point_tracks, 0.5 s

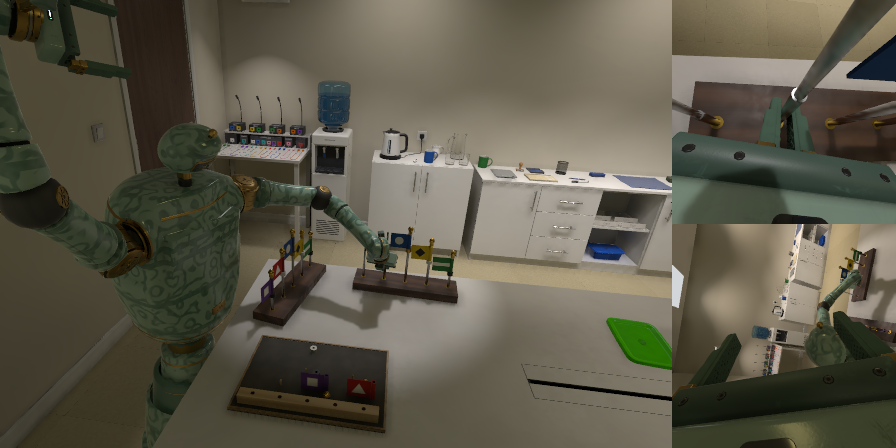R -391 -324 725, 62 -9 78, 25 96 -9, 110. L 199 168 1647, 24 39 89, 93 17 -33, 9. Base. Camera 901, 3 -92 -40
0: (34.1, 20.2, 0.632)
1: (107.6, 6.9, 0.731)
2: (122.4, 74.3, 0.719)
10: (380.2, 255.1, 1.540)
11: (387.8, 265.5, 1.642)
12: (380.9, 264.0, 1.651)
base: (0.000, 0.000, 0.000)

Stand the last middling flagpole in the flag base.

0: (34.1, 20.3, 0.632)
1: (107.6, 7.0, 0.731)
2: (122.4, 74.4, 0.719)
10: (380.0, 257.4, 1.543)
11: (386.5, 267.4, 1.646)
12: (381.7, 266.4, 1.653)
base: (0.000, 0.000, 0.001)
